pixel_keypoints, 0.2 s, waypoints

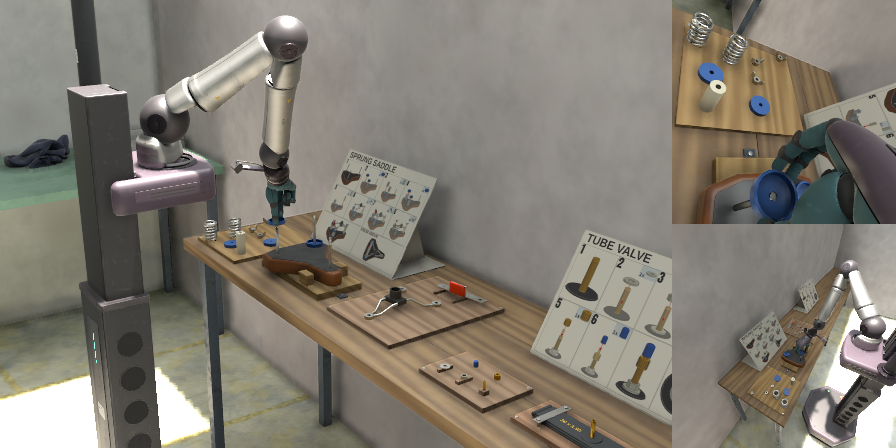R -162 -17 2289, 4 95 31, 1 -31 95, 42, tips 16 16 125, 24 73 126, 6 73 125, -10 41 58, -21 41 53. Base. Camera 867, -1 -95 -32

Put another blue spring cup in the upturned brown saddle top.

R438446505440513508441505502t501506500i499495499m500499500r500500501l501499501 B501500500
